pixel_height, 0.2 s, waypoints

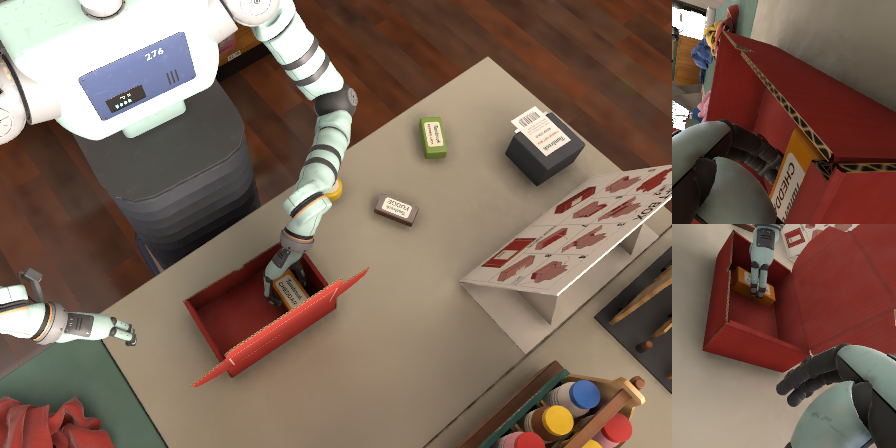R -386 982 263, 0 100 0, 100 0 -3, 54, tips 13 6 104, 18 73 105, 3 73 105. L -84 1095 387, 26 89 -37, 82 0 57, 45, tips 12 -9 104, 17 -66 105, 4 -66 105. Base. Camera 1123, 1 90 44, 100 -1 0

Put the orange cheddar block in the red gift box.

R109335141500500500501t500501501i500501500m500500500 L289290029501500500486t500498500i500501500m500500500 B500500500
